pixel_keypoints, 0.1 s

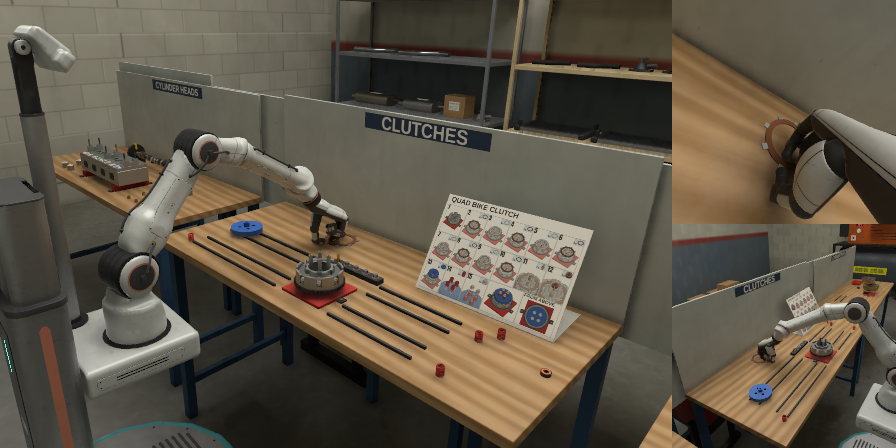R -30 71 1914, -2 94 35, 83 -18 53, 5, tips 25 47 155, 26 84 156, 9 62 97, -14 57 86, -30 57 78. Base. Camera 755, 2 -93 -36

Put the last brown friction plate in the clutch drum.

R491481500489529502493527499t502518492i503483491m500500496r500501496l500501498 B500500500
